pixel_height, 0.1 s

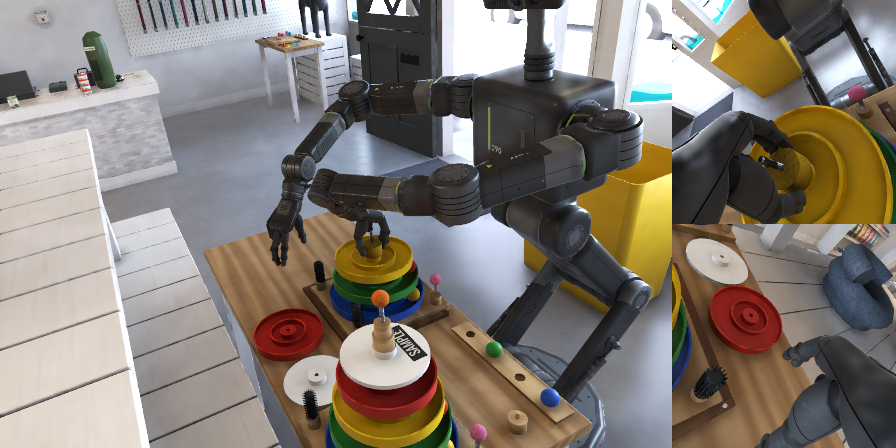R -191 713 1183, 0 100 0, -48 0 -88, 96, tips 15 -11 123, 24 105 125, 6 105 126, -10 40 66, -21 39 60. L 20 677 1106, 0 100 0, -80 0 -60, 42, tips 16 -18 124, 25 -75 126, 6 -75 126, -10 -42 56, -22 -42 51. Base. Camera 845, -5 48 88, 99 10 0

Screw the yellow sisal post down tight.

R292249132500500500500t500499500i500499500m500500500r500500499l500500499 L371246168500449500508t500503500i499495500m500497500r500502505l500501504 B500500500
